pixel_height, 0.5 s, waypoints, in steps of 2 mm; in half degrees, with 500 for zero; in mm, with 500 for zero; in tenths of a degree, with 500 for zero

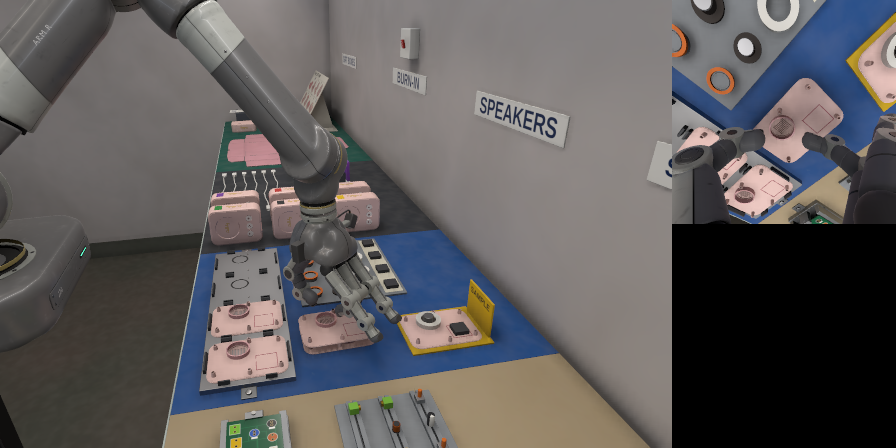R -27 464 664, 4 100 -3, 79 -5 -62, 44, tips 0 -35 158, 30 122 159, 0 32 160, -30 124 157. Base. Camera 1307, -1 41 91, 100 2 0

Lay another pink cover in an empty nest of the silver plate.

R325318409500499500501t500500500i500504496m500500500r500500500 B500500500
